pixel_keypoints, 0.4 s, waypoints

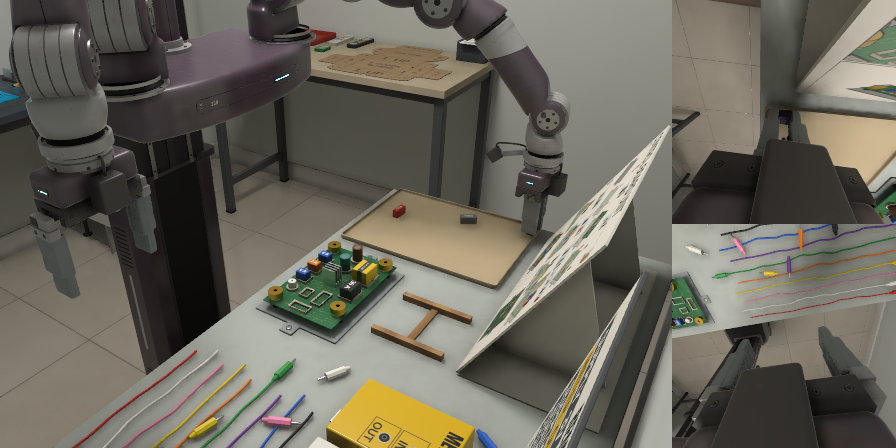R -256 41 669, 2 86 50, -57 42 -71, 94. L 379 1 1154, 2 87 49, -63 40 -67, 17. Base. Camera 606, -2 -87 -50

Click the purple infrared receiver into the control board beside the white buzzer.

R248408500311521500227591499 L704400491693489496697483487 B501500500
